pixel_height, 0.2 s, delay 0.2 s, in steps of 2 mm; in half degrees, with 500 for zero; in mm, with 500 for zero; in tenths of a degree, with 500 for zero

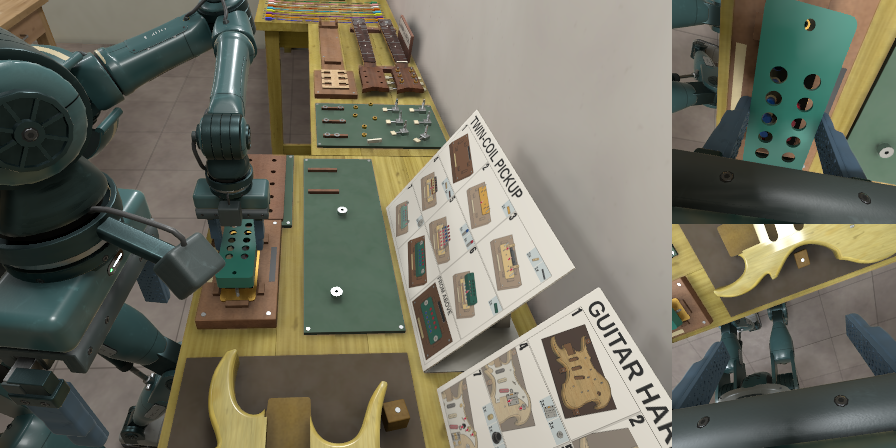R -148 308 177, 0 100 0, -7 0 -100, 110. L -139 536 523, 0 100 0, 100 0 5, 58. Base. Camera 1471, 3 68 73, 100 -5 0

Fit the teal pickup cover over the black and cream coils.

R125351581 L240252453500500500497 B500500500
